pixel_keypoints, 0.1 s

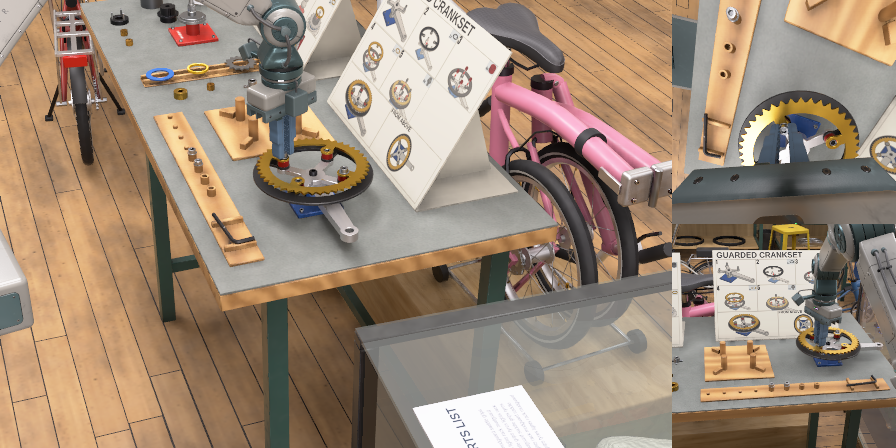R -87 -124 1838, -1 84 54, 71 -38 60, 11. Base. Camera 985, 1 -84 -54

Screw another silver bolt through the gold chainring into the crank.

R445287500441387504452385496 B500500500
